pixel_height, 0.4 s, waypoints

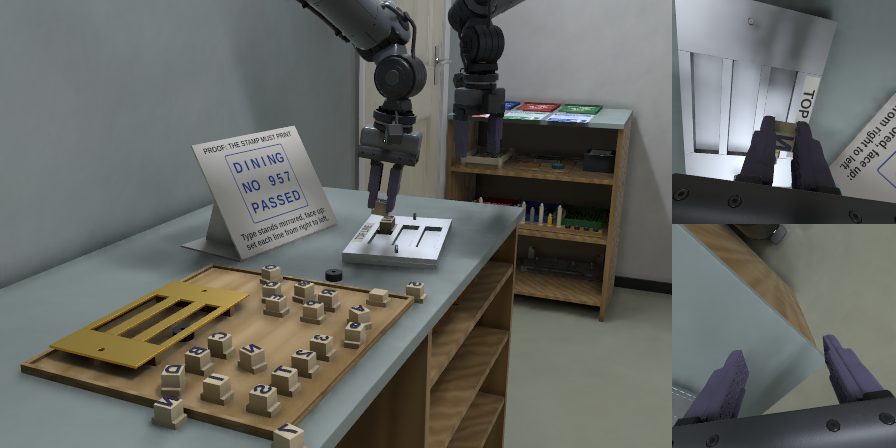R 287 269 1473, 0 100 0, 87 0 48, 74. L 75 305 1184, -13 99 3, -96 -13 24, 20. Base. Camera 382, 0 28 96, 100 1 0

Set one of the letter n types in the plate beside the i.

R476148113500500500500 L383216048500500501490 B500500500
